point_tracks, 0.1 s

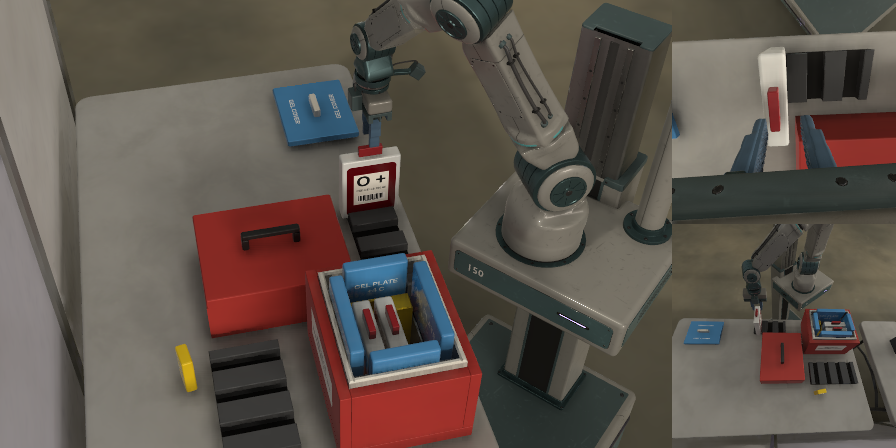R 70 -178 1834, 0 71 70, 26 68 -69, 32. Base. Camera 1391, -1 -71 -70
0: (371.5, 84.4, 1.749)
1: (366.3, 125.8, 1.851)
2: (373.7, 141.6, 1.816)
base: (0.000, 0.000, 0.000)

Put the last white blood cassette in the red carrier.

0: (371.7, 82.0, 1.757)
1: (366.9, 122.9, 1.860)
2: (373.3, 138.9, 1.825)
